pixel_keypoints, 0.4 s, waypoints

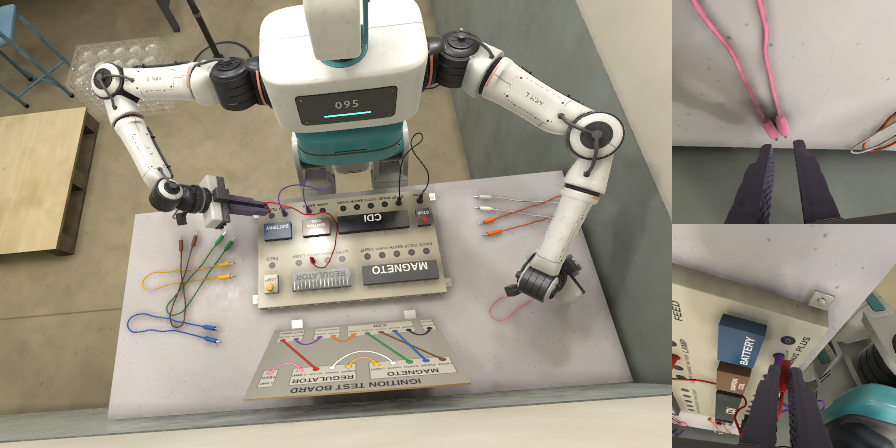R -204 -42 1035, 72 9 69, -25 -89 38, 10. L 598 102 950, 71 -8 70, -45 -82 36, 21. Base. Camera 1017, -9 -36 -93

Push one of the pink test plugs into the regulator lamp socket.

R388472515428484516427475512 L718570499727548500738569500 B500500500
